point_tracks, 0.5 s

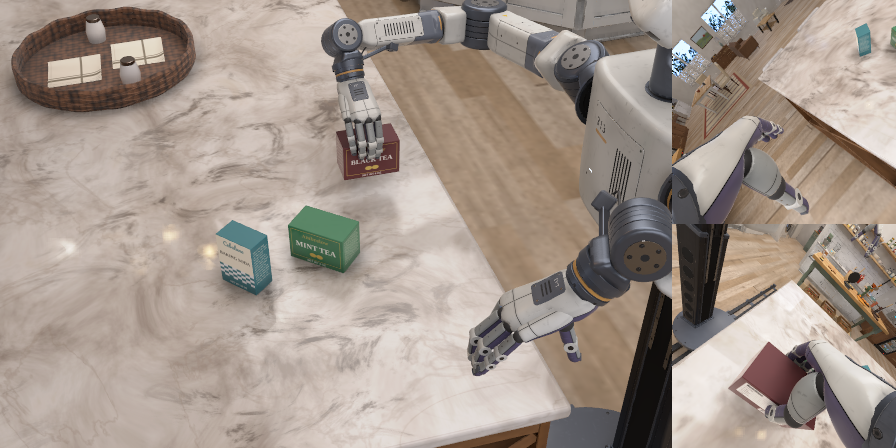R 67 -169 1866, 4 78 63, 31 58 -75, 62, tips 16 8 124, 20 86 125, 4 85 125, -13 83 122, -28 82 109. L 233 158 1098, 4 78 63, 100 0 -7, 96, tips 15 12 123, 21 -106 124, 4 -106 125, -13 -107 122, -28 -104 102. Camera 2072, -4 -78 -63
0: (365.8, 92.3, 1.791)
1: (360.4, 132.3, 1.897)
2: (373.8, 152.7, 1.835)
3: (0.016, 0.008, 0.124)
4: (0.020, 0.086, 0.125)
5: (0.004, 0.085, 0.125)
6: (-0.013, 0.083, 0.122)
7: (-0.028, 0.082, 0.109)
10: (534.3, 279.7, 1.023)
11: (572.8, 352.6, 1.094)
12: (477.2, 351.3, 1.102)
13: (0.015, 0.012, 0.123)
14: (0.021, -0.106, 0.124)
15: (0.004, -0.106, 0.125)
16: (-0.013, -0.107, 0.122)
17: (-0.028, -0.104, 0.102)

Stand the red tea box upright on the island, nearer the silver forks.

0: (366.0, 90.4, 1.696)
1: (364.0, 134.0, 1.797)
2: (370.4, 152.6, 1.745)
3: (0.014, 0.035, 0.120)
4: (0.021, 0.070, 0.124)
5: (0.005, 0.076, 0.124)
6: (-0.012, 0.079, 0.122)
7: (-0.028, 0.080, 0.109)
10: (534.4, 280.0, 1.023)
11: (572.9, 352.7, 1.094)
12: (477.3, 351.5, 1.102)
